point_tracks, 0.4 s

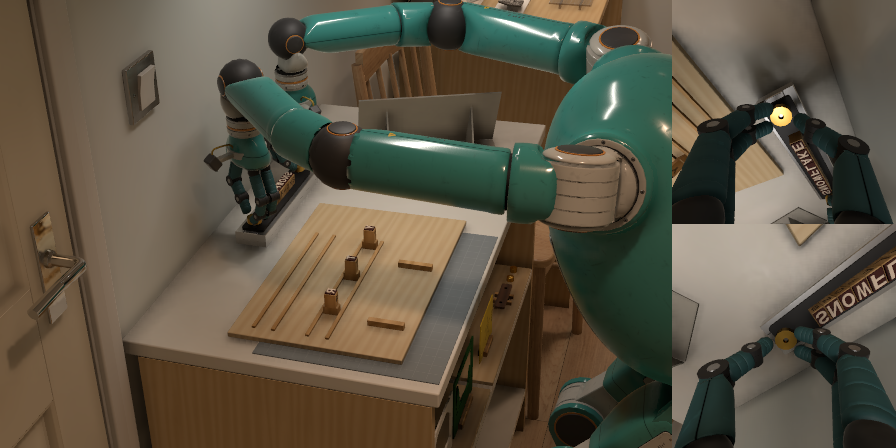R -71 -122 2037, 5 87 50, -81 33 -49, 23, tips 0 -21 145, 12 19 146, -12 19 146. L -142 -24 1870, 4 87 49, -64 -35 68, 22, tips 0 19 145, 12 -20 146, -12 -20 146. Base. Camera 943, -4 -87 -49
0: (292.2, 97.7, 1.977)
1: (306.3, 153.9, 2.048)
2: (287.3, 160.8, 2.027)
3: (0.000, -0.021, 0.145)
4: (0.012, 0.019, 0.146)
5: (-0.012, 0.019, 0.146)
10: (245.7, 145.1, 1.811)
11: (244.4, 204.6, 1.884)
12: (258.9, 213.1, 1.856)
13: (0.000, 0.019, 0.145)
14: (0.012, -0.020, 0.146)
15: (-0.012, -0.020, 0.146)
base: (0.000, 0.000, 0.000)

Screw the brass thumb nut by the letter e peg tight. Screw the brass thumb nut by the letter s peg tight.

0: (290.9, 97.9, 1.978)
1: (295.8, 152.2, 2.058)
2: (295.3, 163.3, 2.018)
3: (0.000, -0.023, 0.146)
4: (0.012, 0.021, 0.146)
5: (-0.012, 0.021, 0.146)
10: (245.1, 146.5, 1.808)
11: (237.4, 211.3, 1.866)
12: (264.5, 209.3, 1.868)
13: (0.000, 0.022, 0.145)
14: (0.012, -0.021, 0.147)
15: (-0.012, -0.021, 0.147)
